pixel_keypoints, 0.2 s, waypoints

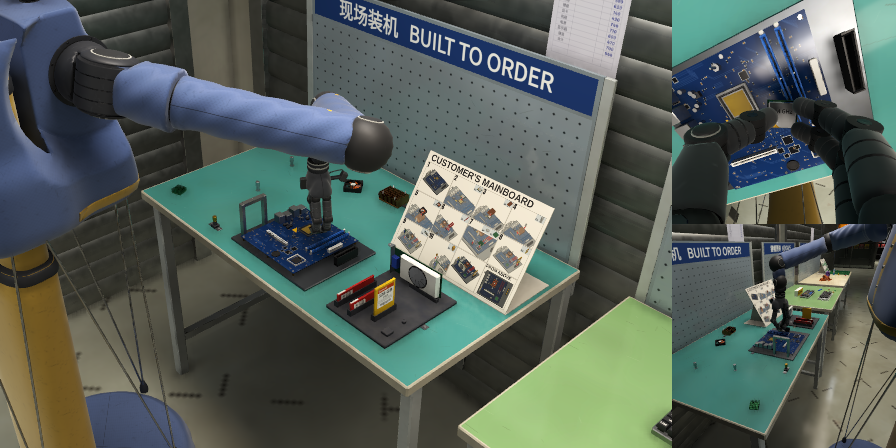R -52 -3 2266, -2 83 55, 26 54 -80, 15, tips 0 -18 176, 15 19 178, -15 19 178. Base. Camera 1309, 1 -84 -54

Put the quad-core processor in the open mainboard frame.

R476436520473487516477492522t500508497i500493497m500495498 B499500500
